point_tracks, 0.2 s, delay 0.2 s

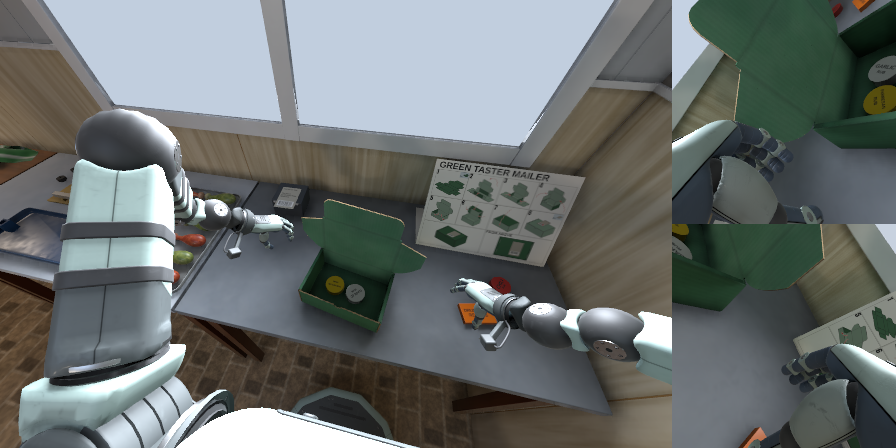R 321 207 585, -1 62 78, -22 -76 61, 79, tips 13 -7 104, 17 85 105, 3 85 106, -11 85 102. L -161 51 677, 13 60 79, -87 44 -19, 45, tips 13 -11 104, 18 -67 105, 3 -68 105, -11 -68 102. Base. Camera 696, 0 -65 -76
0: (488.5, 285.9, 0.491)
1: (475.1, 326.3, 0.554)
2: (453.2, 287.2, 0.615)
3: (0.013, -0.007, 0.104)
4: (0.017, 0.085, 0.105)
5: (0.003, 0.085, 0.106)
6: (-0.011, 0.085, 0.102)
10: (263.8, 214.5, 0.582)
11: (268.9, 245.9, 0.670)
12: (289.4, 235.6, 0.683)
13: (0.013, -0.011, 0.104)
14: (0.018, -0.067, 0.105)
15: (0.003, -0.068, 0.105)
16: (-0.011, -0.068, 0.102)
base: (0.000, 0.000, 0.000)

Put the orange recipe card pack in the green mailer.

0: (514.0, 281.9, 0.525)
1: (495.6, 320.9, 0.588)
2: (479.4, 283.6, 0.650)
3: (0.013, -0.007, 0.105)
6: (-0.011, 0.086, 0.102)
10: (263.9, 214.4, 0.583)
11: (268.9, 245.7, 0.671)
12: (289.4, 235.5, 0.684)
13: (0.013, -0.010, 0.104)
